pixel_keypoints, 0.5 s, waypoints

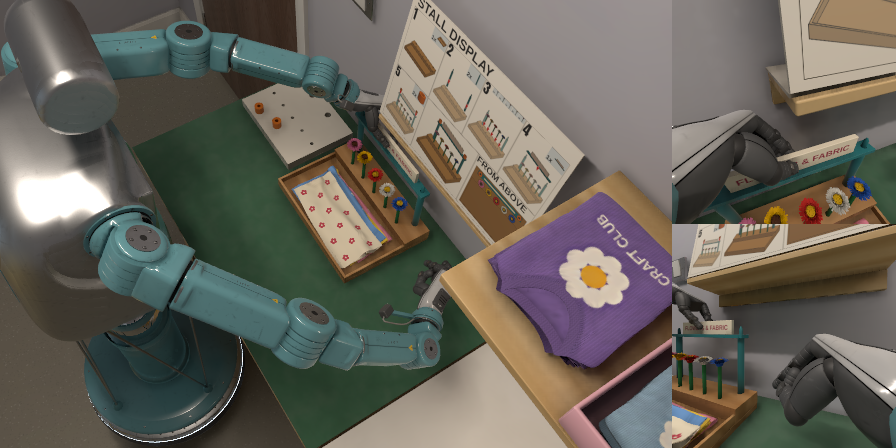R 201 90 1447, -15 -43 89, 76 -62 -17, 0, tips 21 44 80, 18 47 124, 6 44 75. L 121 -190 1500, 30 83 46, -83 47 -30, 3, tips 16 -36 124, 22 -54 126, 5 -55 125. Base. Camera 1399, 2 -51 -86

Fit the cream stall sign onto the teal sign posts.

Rt500500500i499501501m500500500 L538300500547378499557369501t500503500i500496500m500496500 B500500500
